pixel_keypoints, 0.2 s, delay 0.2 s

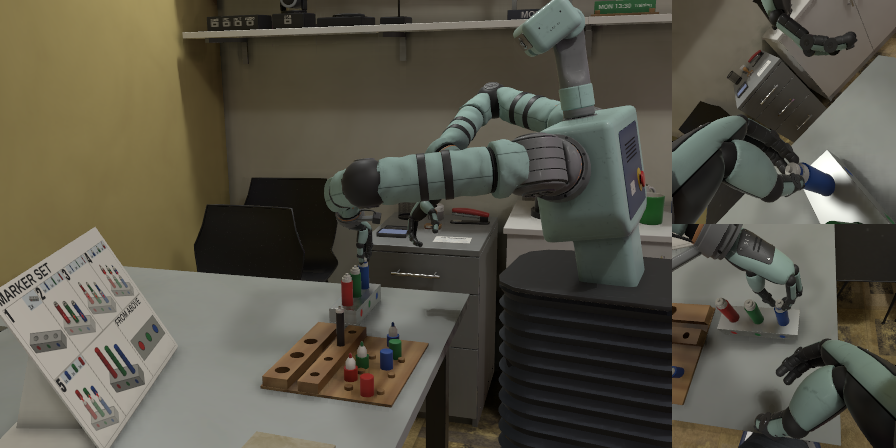R 209 27 1705, 12 80 -59, -62 52 59, 44, tips 13 11 104, 20 68 105, 6 67 105. L 65 81 1745, 3 97 24, -33 24 -92, 9, tips 13 -27 105, 20 -49 105, 5 -48 105. Base. Camera 610, -3 -97 -24

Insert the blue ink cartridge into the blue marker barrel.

R579456500597506501580525499t500501501i500500500m500499501 L525476500524551502527547498t500501500i500499500m500499500 B500500500
